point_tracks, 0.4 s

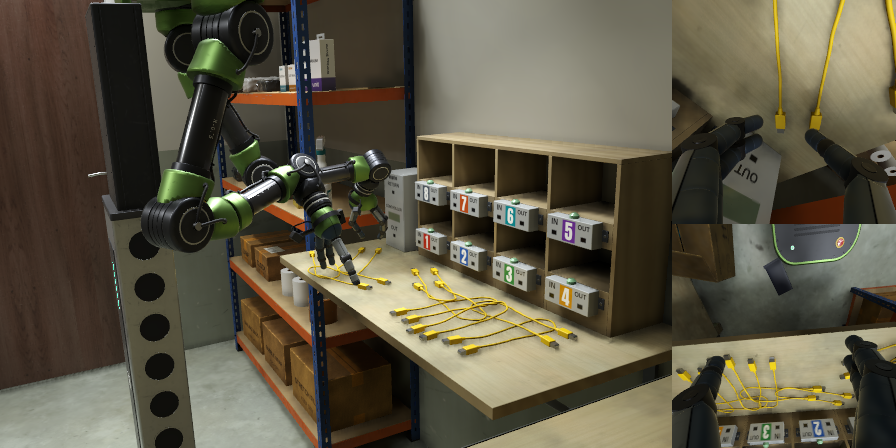R 10 104 1356, 28 90 33, -42 -19 89, 126, tips 0 -75 146, 12 74 147, -12 74 147. L 111 30 1876, 25 89 39, -90 6 44, 45, tips 0 32 146, 12 -31 147, -12 -31 147. Base. Camera 1402, -5 -97 -23
0: (324.1, 221.0, 1.316)
1: (353.6, 277.4, 1.291)
2: (326.1, 260.5, 1.420)
3: (0.000, -0.075, 0.146)
4: (0.012, 0.074, 0.147)
5: (-0.012, 0.074, 0.147)
10: (361.4, 198.1, 1.830)
11: (360.6, 233.1, 1.891)
12: (379.8, 232.0, 1.862)
13: (0.000, 0.032, 0.146)
14: (0.012, -0.031, 0.147)
15: (-0.012, -0.031, 0.147)
base: (0.000, 0.000, 0.000)

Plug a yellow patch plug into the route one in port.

0: (323.8, 221.1, 1.316)
1: (353.4, 277.4, 1.291)
2: (326.0, 260.5, 1.420)
10: (370.9, 200.3, 1.846)
11: (365.8, 235.8, 1.901)
12: (385.4, 236.1, 1.874)
